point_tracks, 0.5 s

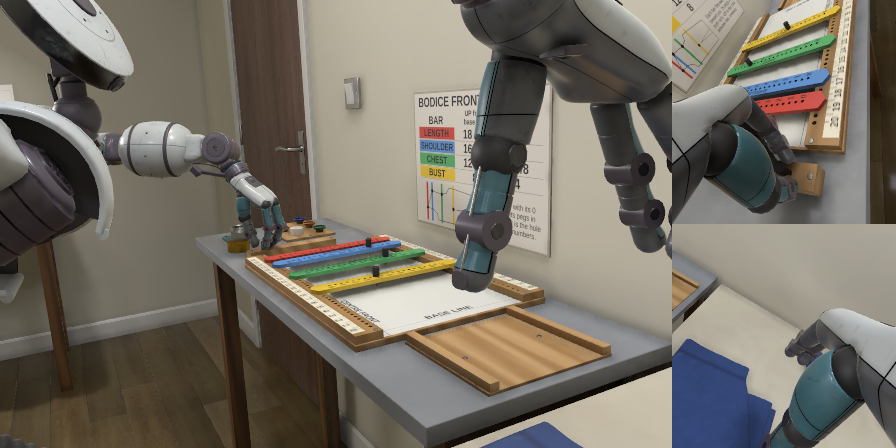R 146 13 358, 6 98 20, 93 -13 34, 119, tips 21 -14 152, 30 130 154, 6 130 155. L -185 41 1443, 7 98 21, -87 -5 50, 17, tips 22 -39 153, 29 -76 155, 6 -77 155. Camera 363, -6 -98 -20
0: (578.0, 39.8, 0.333)
1: (476.8, 261.3, 0.334)
2: (658.2, 228.9, 0.381)
3: (0.021, -0.014, 0.152)
4: (0.030, 0.130, 0.154)
5: (0.006, 0.130, 0.155)
10: (255.4, 191.5, 1.418)
11: (254.1, 239.1, 1.452)
12: (266.0, 240.0, 1.434)
13: (0.022, -0.039, 0.153)
14: (0.029, -0.076, 0.155)
15: (0.006, -0.077, 0.155)

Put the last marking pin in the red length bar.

0: (578.2, 39.8, 0.333)
1: (476.9, 261.2, 0.334)
2: (658.4, 228.9, 0.381)
10: (255.4, 191.4, 1.418)
11: (256.5, 239.2, 1.448)
12: (263.7, 239.7, 1.437)
13: (0.022, -0.046, 0.153)
14: (0.030, -0.070, 0.154)
15: (0.006, -0.069, 0.154)
